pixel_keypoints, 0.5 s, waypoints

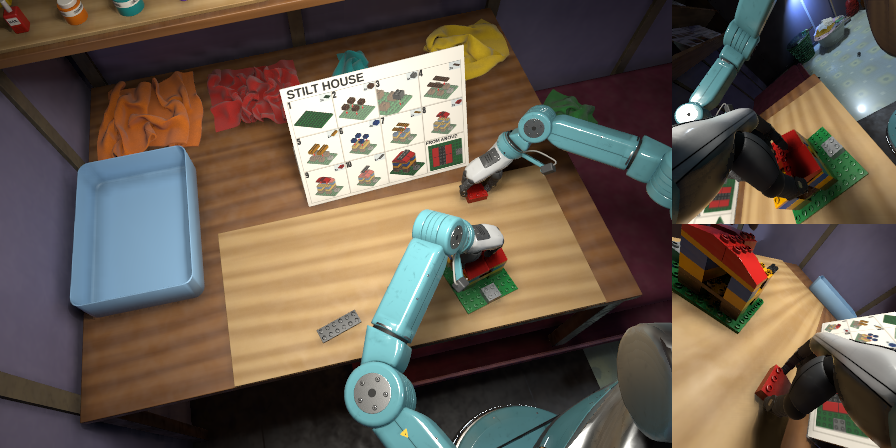R 337 -80 1192, 7 46 89, -96 26 -6, 26, tips 15 17 124, 14 73 125, 6 43 67. L 287 70 1008, 8 45 89, -90 42 -14, 34, tips 15 -10 124, 15 -74 126, 6 -44 74. Base. Camera 1851, -7 -46 -89

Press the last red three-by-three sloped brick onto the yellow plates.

R648407501644446500632452501t500520496i504480495m500501497 L647514502627560502645546501t500494500i500514499m500500500 B500500500
